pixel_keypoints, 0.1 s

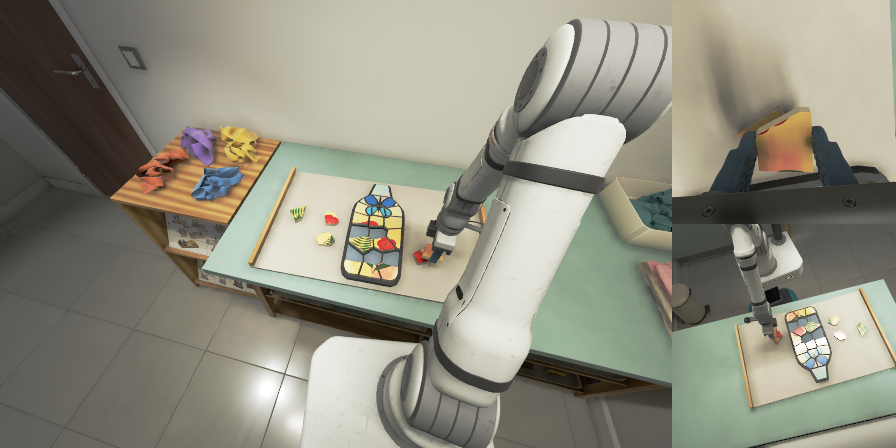R 292 81 782, 0 62 79, -34 74 -58, 47. Base. Camera 739, 0 -62 -79

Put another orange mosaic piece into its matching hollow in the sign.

R601501501589528496591549506
